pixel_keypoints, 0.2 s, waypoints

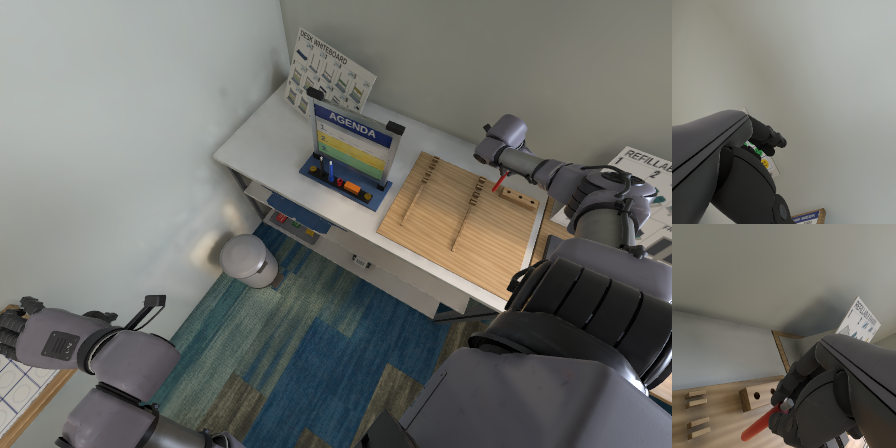R 589 -181 859, 10 55 83, 98 -21 2, 4, tips 15 36 123, 21 56 125, 5 53 124, -12 41 57, -27 38 53. L -475 159 446, -66 5 75, 72 36 60, 96, tips 15 12 123, 26 -105 124, 5 -106 125, -16 -106 122, -40 -102 103. Base. Camera 869, 0 -40 -92

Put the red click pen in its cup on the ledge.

R664377510648423502652421503t502515495i499490496m500495497r500500500l500500499 L223658500276637500188623500 B500500500
